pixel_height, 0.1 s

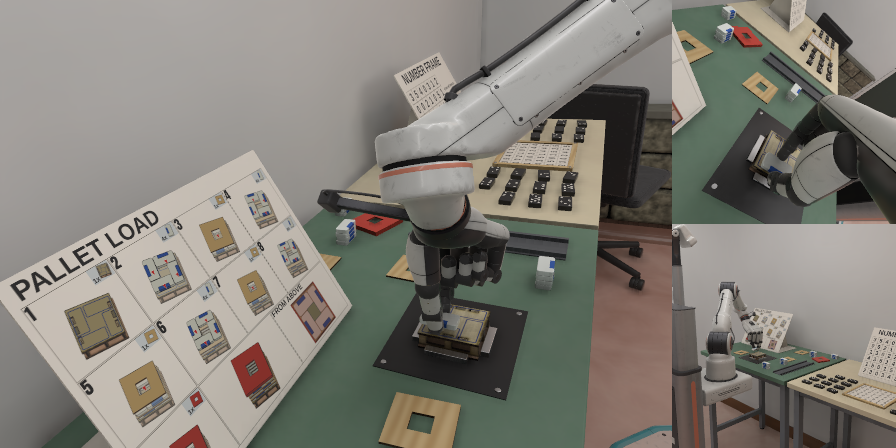R 109 415 583, 0 100 0, 44 0 90, 10, tips 22 44 176, 22 86 178, 9 64 89, -15 61 79, -31 60 72. Base. Camera 483, -4 42 91, 100 9 0

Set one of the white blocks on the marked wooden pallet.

R440309066500500500490t501510498i501490497m500500500r500500500l501500500 B500500500
